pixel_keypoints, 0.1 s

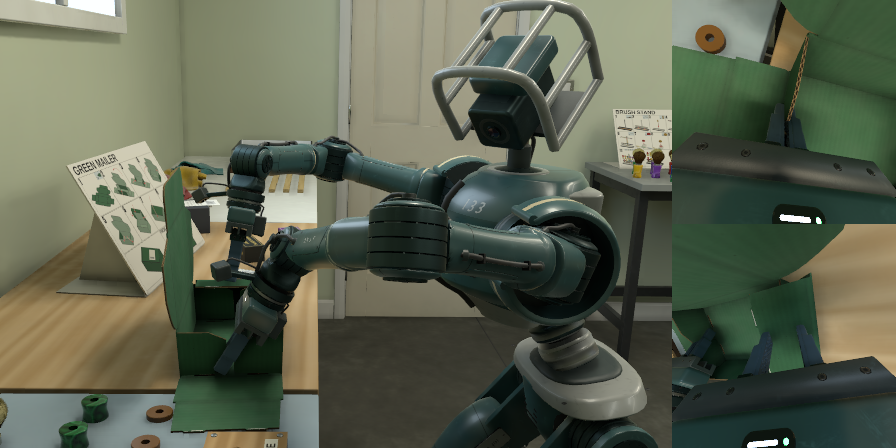R -190 91 1258, -17 98 -4, -11 2 99, 35. L -172 213 1057, -54 83 15, -11 -24 96, 3. Base. Camera 481, 2 -97 -23

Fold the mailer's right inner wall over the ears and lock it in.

R406480504395578506396575501 L428613501388704499387712503 B500500500
